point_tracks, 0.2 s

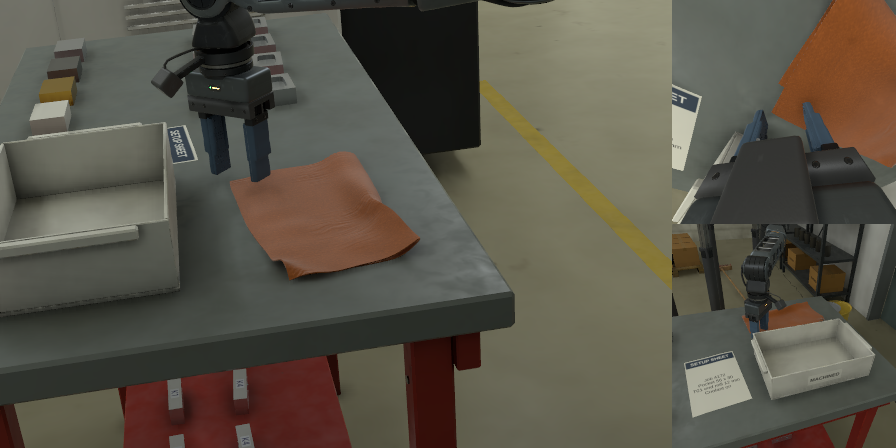R -118 -72 1260, 8 90 42, 83 17 -53, 52. Camera 1345, -8 -90 -42
0: (226.0, 70.5, 1.209)
1: (216.2, 160.4, 1.279)
2: (261.9, 168.8, 1.240)

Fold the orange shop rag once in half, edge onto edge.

0: (226.8, 82.7, 1.216)
1: (218.7, 172.0, 1.285)
2: (262.3, 179.9, 1.247)
